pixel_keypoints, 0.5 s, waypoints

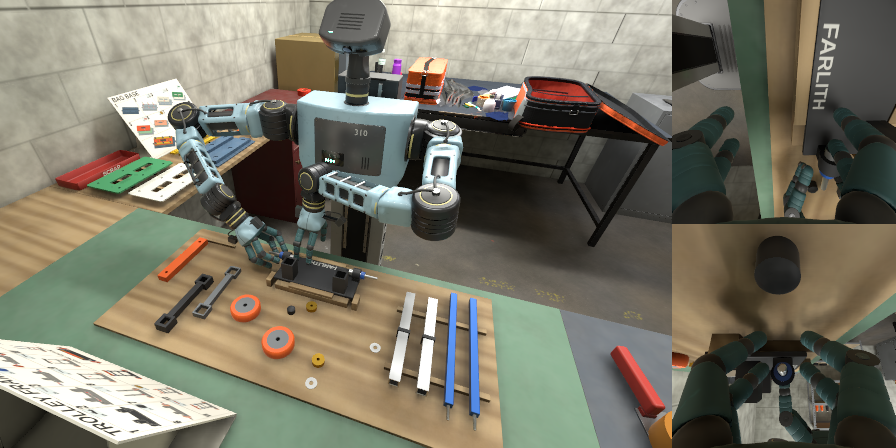R -171 92 912, 66 72 24, 31 -55 78, 32, tips 19 -24 131, 19 24 131, -19 24 131, -19 -24 131. L -74 65 926, -11 82 56, -31 51 -80, 96, tips 18 56 131, 19 -56 131, -19 -56 131, -19 56 131. Base. Camera 652, 3 -81 -58

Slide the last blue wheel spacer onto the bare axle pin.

R397471444418540415439502475t500468500i500533500m500532500r500467500 L476480499465551496481515503t500500500i500500500m500500500r500500500 B500500500
